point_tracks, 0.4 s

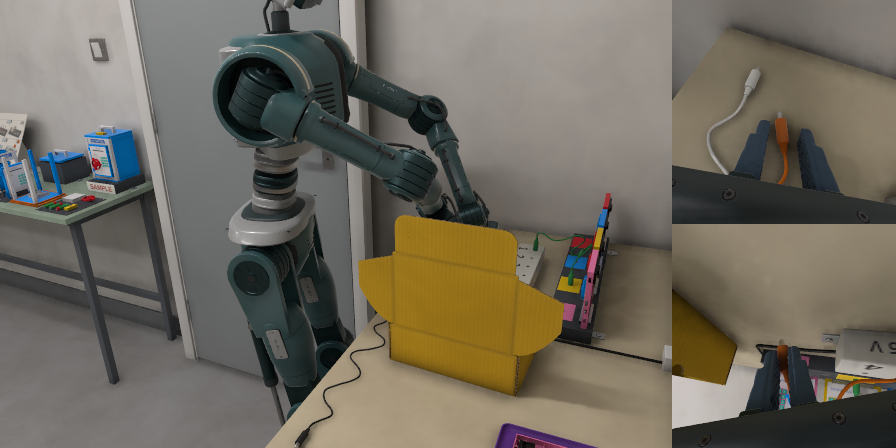R 335 126 1272, 52 82 -26, 48 -2 88, 10. L 405 46 1561, 33 31 89, 92 10 -38, 30. Base. Camera 676, -6 -92 -38
0: (451.6, 234.9, 1.303)
1: (479.9, 278.7, 1.258)
2: (483.1, 277.3, 1.285)
10: (474.5, 226.6, 1.454)
11: (488.2, 240.5, 1.552)
12: (470.2, 238.5, 1.570)
base: (0.000, 0.000, 0.000)

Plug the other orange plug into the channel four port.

0: (451.7, 234.9, 1.303)
1: (480.4, 278.5, 1.263)
2: (482.5, 277.6, 1.281)
10: (478.4, 226.3, 1.454)
11: (487.9, 239.5, 1.557)
12: (470.9, 238.3, 1.571)
